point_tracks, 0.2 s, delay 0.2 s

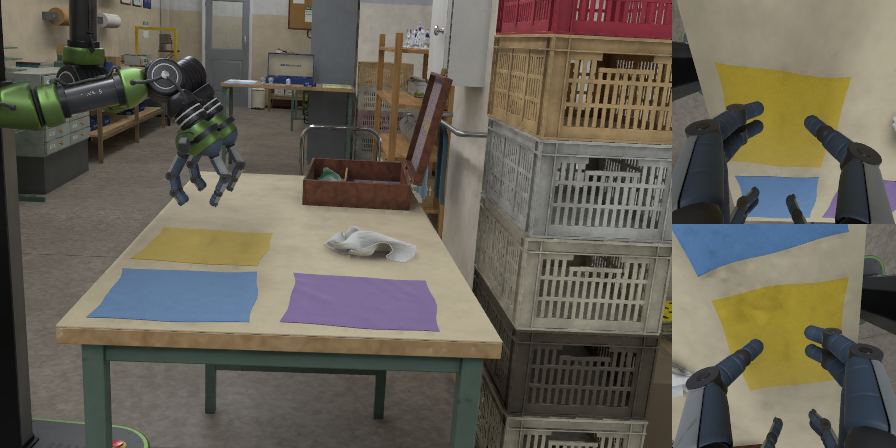R -274 -53 1447, -6 97 24, -99 -8 9, 45, tips 0 -32 146, 12 30 147, -12 31 147. L -264 -89 1597, -5 97 25, 100 6 -2, 45, tips 0 32 146, 12 -30 147, -12 -30 147. Base. Camera 1286, 5 -97 -25
0: (198.0, 136.3, 1.418)
1: (213.4, 197.7, 1.444)
2: (181.3, 195.2, 1.450)
3: (0.000, -0.032, 0.146)
4: (0.012, 0.030, 0.147)
5: (-0.012, 0.031, 0.147)
10: (215.3, 127.6, 1.567)
11: (229.5, 183.1, 1.596)
12: (200.1, 181.4, 1.597)
13: (0.000, 0.032, 0.146)
14: (0.012, -0.030, 0.147)
15: (-0.012, -0.030, 0.147)
base: (0.000, 0.000, 0.000)

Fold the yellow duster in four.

0: (199.2, 167.2, 1.429)
1: (214.5, 227.6, 1.456)
2: (182.2, 225.1, 1.460)
5: (-0.012, 0.030, 0.147)
10: (215.2, 155.8, 1.575)
11: (229.0, 210.5, 1.604)
12: (199.8, 208.8, 1.605)
13: (0.000, 0.031, 0.146)
